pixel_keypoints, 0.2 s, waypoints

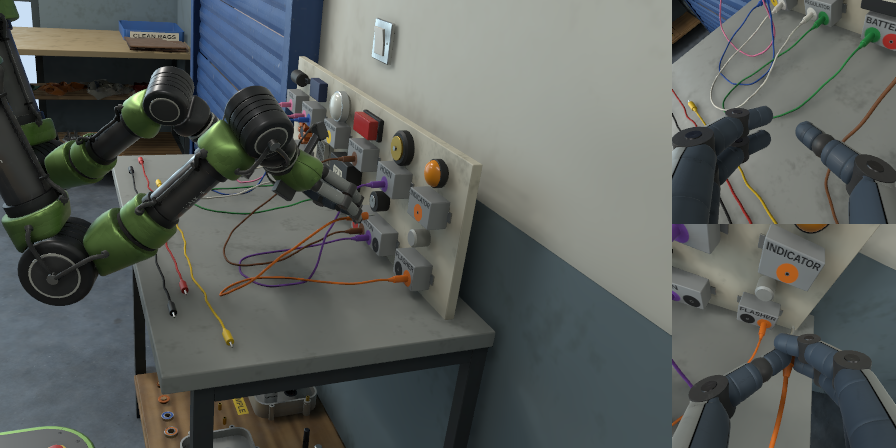R 24 -22 1073, 74 50 45, 53 -1 -85, 0, tips 0 -3 142, 12 1 144, -12 14 147. L -202 -112 1323, 7 28 96, 82 54 -22, 19, tips 0 19 146, 12 -18 146, -12 -18 147. Base. Camera 580, 9 -91 -39

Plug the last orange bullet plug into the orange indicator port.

R478406522530467520537466520t500509495i500494496m500484493 L374378548382413548367401540t500500500i500502499m500500500 B500500500
